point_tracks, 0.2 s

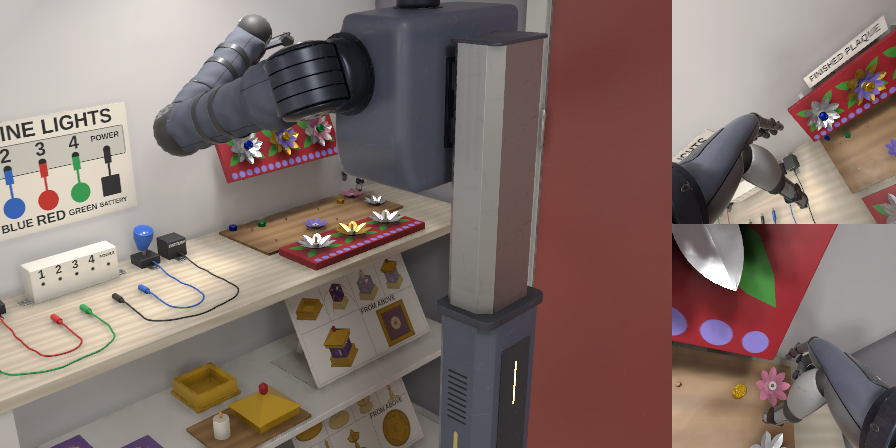R 43 -117 2132, -11 95 31, -39 -33 86, 59, tips 15 -3 124, 15 97 125, 6 44 74, -10 40 66, -22 39 59. L -222 -232 1707, 2 94 35, 69 24 -69, 96, tips 15 12 123, 21 -106 124, 4 -106 125, -13 -107 122, -28 -104 102. Base. Camera 683, -2 -94 -35
0: (356.0, 138.1, 2.095)
1: (356.6, 184.6, 2.098)
2: (345.0, 176.7, 2.166)
3: (0.015, -0.003, 0.124)
4: (0.015, 0.097, 0.125)
5: (0.006, 0.044, 0.074)
6: (-0.010, 0.040, 0.066)
7: (-0.022, 0.039, 0.059)
10: (231.0, 63.4, 1.665)
11: (250.9, 122.0, 1.667)
12: (219.5, 114.5, 1.747)
13: (0.015, 0.012, 0.123)
14: (0.021, -0.106, 0.124)
15: (0.004, -0.106, 0.125)
16: (-0.013, -0.107, 0.122)
17: (-0.028, -0.104, 0.102)
base: (0.000, 0.000, 0.000)

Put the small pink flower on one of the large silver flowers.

0: (355.7, 139.0, 2.095)
1: (356.2, 185.3, 2.100)
2: (345.1, 177.7, 2.165)
3: (0.015, 0.002, 0.124)
4: (0.015, 0.093, 0.125)
7: (-0.021, 0.039, 0.059)
base: (0.000, 0.000, -0.001)
